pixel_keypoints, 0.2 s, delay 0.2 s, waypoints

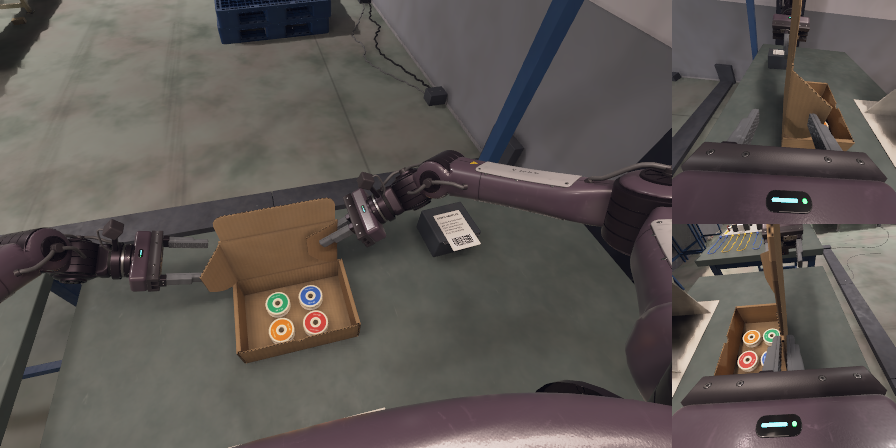R -23 31 701, -84 47 27, -25 -77 58, 7. L -274 73 672, 91 3 41, 23 78 -58, 70. Base. Head -13 53. Camera 764, 0 -60 -80

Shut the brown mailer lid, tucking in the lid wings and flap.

R537480499489525504487513498 L312557494380587491378527498 B500500500
